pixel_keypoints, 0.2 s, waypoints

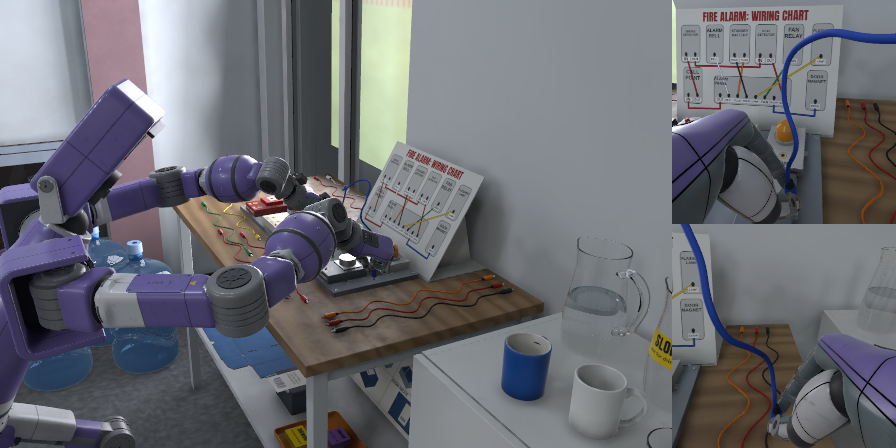R 84 96 1450, 1 63 77, 100 -3 1, 0, tips 15 37 125, 16 58 126, 7 44 65, -10 42 58. L 2 34 1620, 39 92 1, -63 27 -73, 1, tips 15 -36 124, 16 -58 125, 7 -45 64, -10 -42 58. Base. Camera 1552, 1 -93 -36

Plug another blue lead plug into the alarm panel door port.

R539513500531563500542563500t500507498i501492497m500500501r500500499 L481452500498520502501518499t500494498i500506499m500500499r500500500 B499566501
